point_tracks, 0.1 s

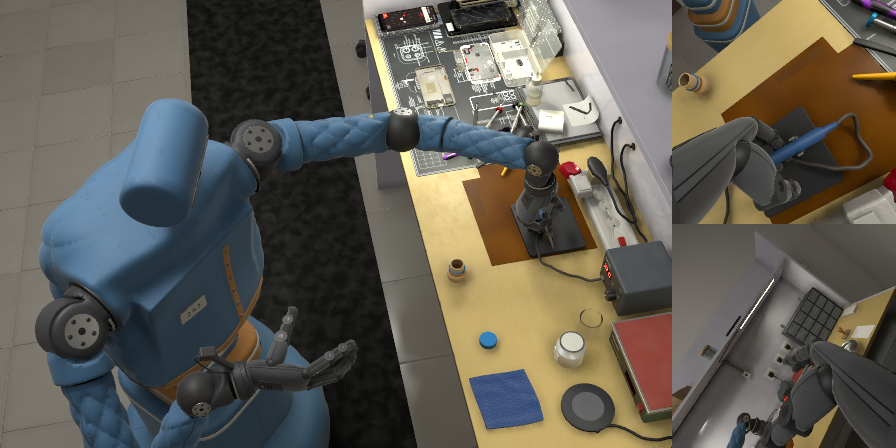R -26 178 1391, 58 -70 41, 81 47 -34, 96, tips 17 -13 122, 29 106 124, 6 107 125, -18 107 121. L 475 -20 1869, 71 31 63, 66 -60 -45, 25, tips 17 -21 124, 25 -65 123, 6 -60 121, -13 -40 66. Camera 1527, -9 -62 -78
0: (274.9, 388.0, 1.341)
1: (291.1, 313.3, 1.411)
2: (347.8, 349.3, 1.371)
3: (0.017, -0.013, 0.122)
4: (0.029, 0.106, 0.124)
5: (0.006, 0.107, 0.125)
6: (-0.018, 0.107, 0.121)
10: (518.0, 196.0, 1.793)
11: (557.0, 207.9, 1.859)
12: (541.4, 220.1, 1.879)
13: (0.017, -0.021, 0.124)
14: (0.025, -0.065, 0.123)
15: (0.006, -0.060, 0.121)
16: (-0.013, -0.040, 0.066)

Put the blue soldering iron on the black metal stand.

0: (275.0, 387.9, 1.341)
1: (291.3, 313.2, 1.411)
2: (348.0, 349.2, 1.371)
10: (516.6, 197.2, 1.796)
11: (559.4, 206.0, 1.857)
12: (535.6, 224.2, 1.887)
13: (0.017, -0.020, 0.124)
14: (0.027, -0.084, 0.124)
15: (0.006, -0.088, 0.124)
